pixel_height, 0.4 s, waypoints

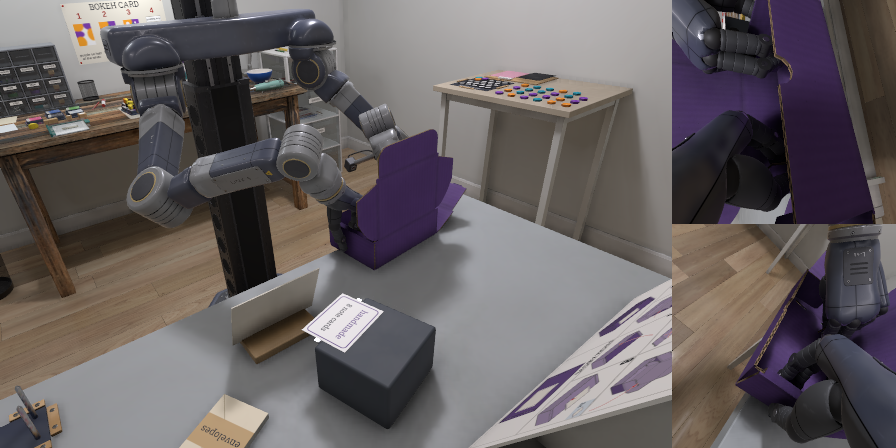R 3 449 707, -2 100 -8, 75 7 65, 5, tips 15 34 124, 22 54 123, 5 55 121, -10 43 51, -22 42 51. L 145 451 776, 57 79 -22, 35 1 94, 0, tips 17 -43 123, 23 -56 124, 9 -54 124, -10 -43 56, -22 -42 51. Base. Camera 473, -2 50 87, 100 5 0

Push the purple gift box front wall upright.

R348247014505499501495t505534483i499490496m500496498r499501504l501500500 L413223022502499503507t500504500i500494500m501495500r500500500l501501500 B500500500
